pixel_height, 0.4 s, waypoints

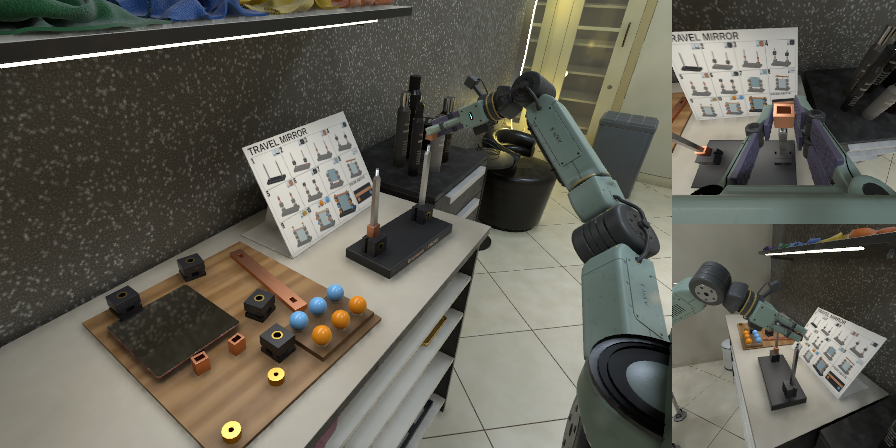R 258 328 1054, -64 50 58, 67 0 74, 25. Base. Camera 625, 1 50 87, 100 -1 0

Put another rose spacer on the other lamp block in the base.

R428176163501500500488 B500500500
